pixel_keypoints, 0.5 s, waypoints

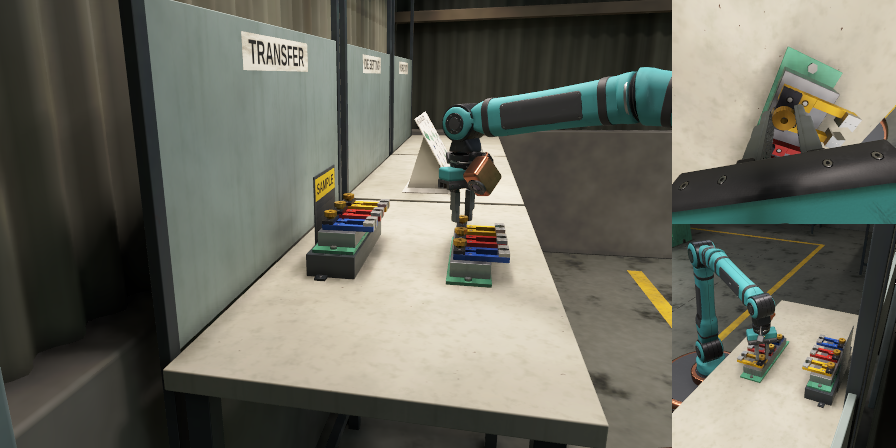R 304 -18 1293, 2 97 26, 93 -12 36, 26. Base. Camera 406, -2 -96 -26

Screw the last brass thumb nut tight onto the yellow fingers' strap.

R626415500620487512628489488 B500500500
